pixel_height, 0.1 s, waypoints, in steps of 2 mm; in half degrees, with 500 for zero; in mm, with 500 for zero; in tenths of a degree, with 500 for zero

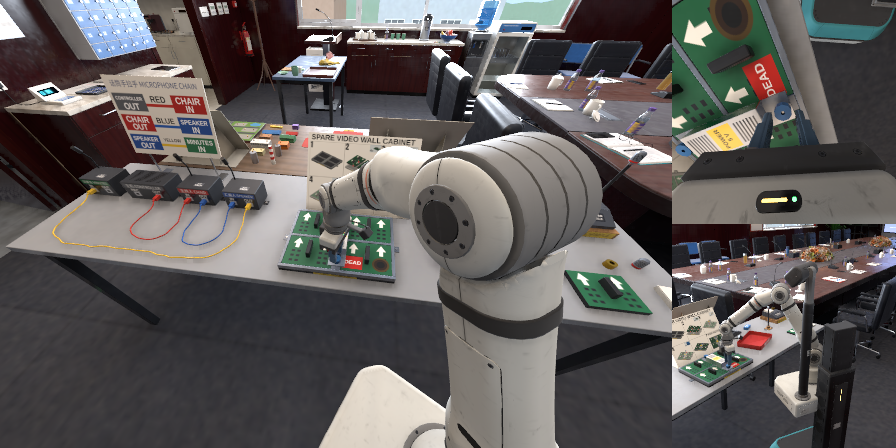R 0 554 415, 0 100 0, -44 0 -90, 32. Base. Camera 1428, 0 71 70, 100 0 0

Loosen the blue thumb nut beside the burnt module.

R335257427500500500500 B499500500
